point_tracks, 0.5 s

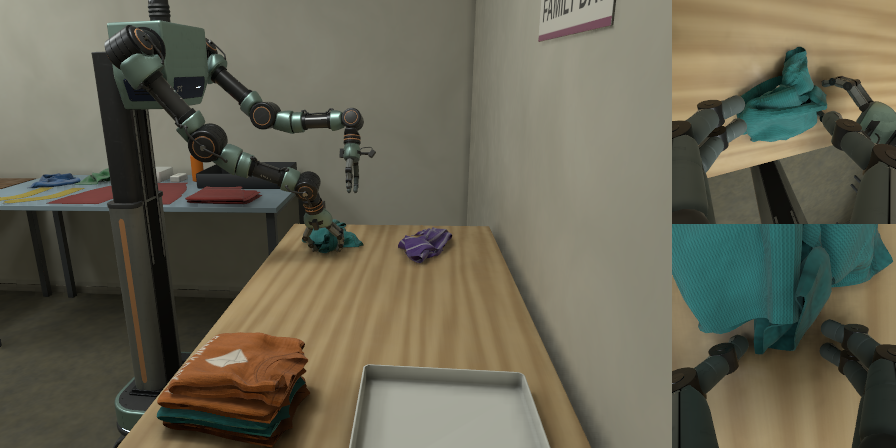R -31 73 1700, 23 79 57, 96 -10 -25, 65, tips 0 -41 145, 12 41 146, -12 41 146. L 50 -129 1807, -3 100 -7, -17 -8 -98, 69, tips 0 44 145, 12 -42 146, -12 -42 146. Base. Camera 565, -3 -96 -28
0: (316.3, 215.9, 1.632)
1: (312.9, 246.6, 1.710)
2: (338.0, 244.3, 1.690)
3: (0.000, -0.041, 0.145)
4: (0.012, 0.041, 0.146)
5: (-0.012, 0.041, 0.146)
10: (350.8, 151.3, 1.816)
11: (347.7, 183.7, 1.763)
12: (351.5, 187.5, 1.851)
13: (0.000, 0.044, 0.145)
14: (0.012, -0.042, 0.146)
15: (-0.012, -0.042, 0.146)
base: (0.000, 0.000, 0.000)

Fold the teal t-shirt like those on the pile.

0: (315.6, 215.9, 1.637)
1: (314.8, 246.3, 1.713)
2: (334.8, 244.4, 1.697)
3: (0.000, -0.034, 0.146)
4: (0.012, 0.033, 0.147)
5: (-0.012, 0.033, 0.147)
10: (350.8, 151.3, 1.816)
11: (347.8, 183.7, 1.763)
12: (351.5, 187.5, 1.851)
14: (0.012, -0.043, 0.146)
